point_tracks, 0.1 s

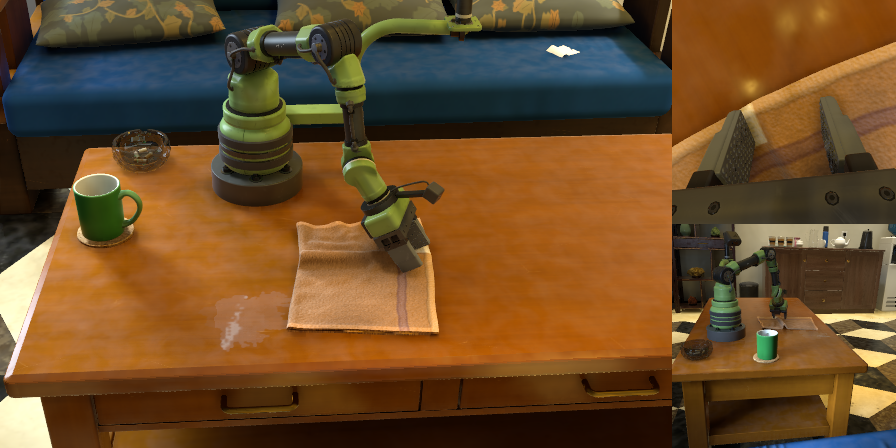R 131 47 1475, 53 78 33, -27 52 -81, 56. Camera 866, 1 -84 -54
0: (376.1, 194.7, 1.436)
1: (416.8, 238.8, 1.506)
2: (407.9, 263.4, 1.444)

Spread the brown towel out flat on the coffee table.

0: (388.8, 188.6, 1.443)
1: (428.5, 232.4, 1.514)
2: (420.9, 256.7, 1.452)
